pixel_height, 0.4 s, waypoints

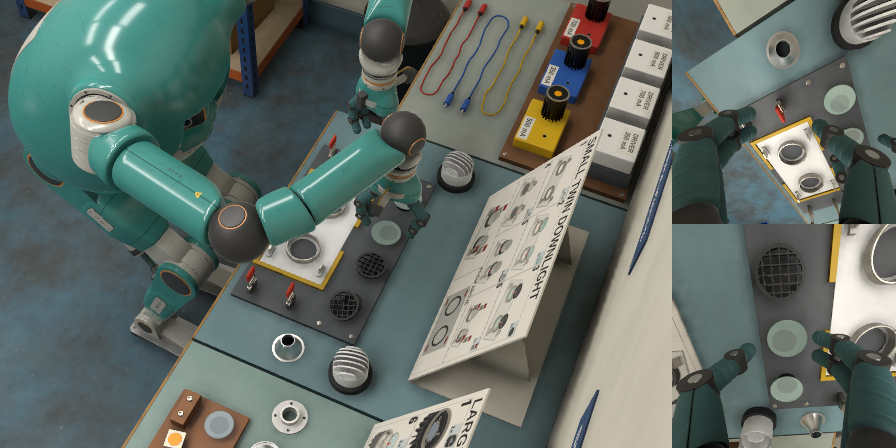R 116 1302 960, -3 100 0, -91 -2 42, 62, tips 0 -40 145, 12 39 146, -12 39 146. L 90 1251 1117, 0 100 0, 57 0 -82, 62, tips 0 40 146, 12 -38 147, -12 -38 147. Base. Camera 1347, 1 81 59, 100 -2 0

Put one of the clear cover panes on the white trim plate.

R387230019500500500501t500500500i500500500m500500500 L374136096500500500501t500500500i500500500m500500500 B500500500
